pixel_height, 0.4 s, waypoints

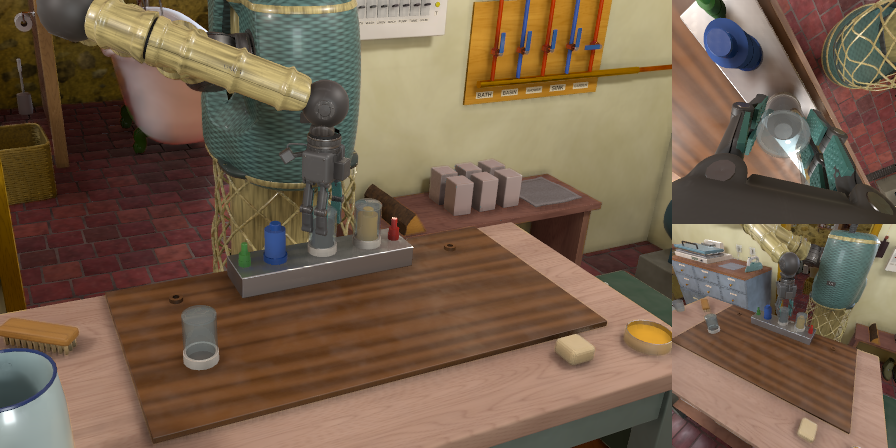R -9 604 1317, 0 100 1, 42 0 91, 52. Camera 731, 1 42 91, 100 -3 0

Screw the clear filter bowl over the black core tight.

R323220123499594500490
